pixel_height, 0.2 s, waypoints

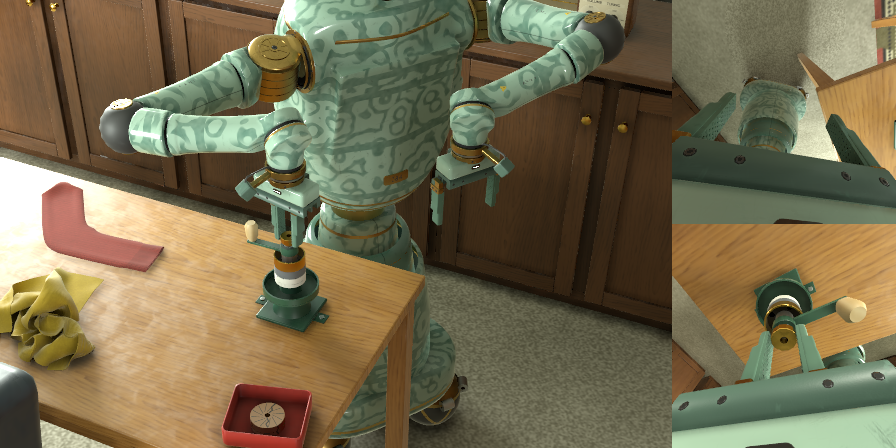R -93 1095 1476, 0 100 0, -79 0 61, 29. L 232 1129 1604, 0 100 1, -87 0 -49, 110. Camera 1268, -1 59 81, 100 1 0

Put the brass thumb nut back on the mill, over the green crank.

R288235172500496500488 L463207139
